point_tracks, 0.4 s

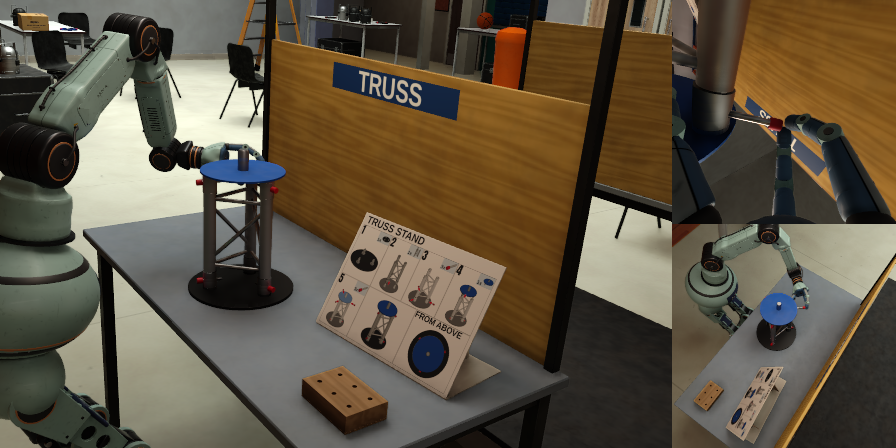R -203 -155 1864, 99 13 -8, 13 -46 88, 74, tips 0 -115 124, 9 5 147, -8 5 147. Base. Camera 1484, 6 -94 -33
0: (213.1, 158.7, 1.874)
1: (253.5, 171.1, 1.823)
2: (261.7, 157.3, 1.906)
3: (0.000, -0.115, 0.124)
4: (0.009, 0.005, 0.147)
5: (-0.008, 0.005, 0.147)
base: (0.000, 0.000, 0.000)

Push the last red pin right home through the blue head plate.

0: (212.6, 158.8, 1.873)
1: (253.7, 170.3, 1.827)
2: (260.7, 158.2, 1.900)
3: (0.000, -0.095, 0.139)
4: (0.004, 0.002, 0.147)
5: (-0.005, 0.002, 0.147)
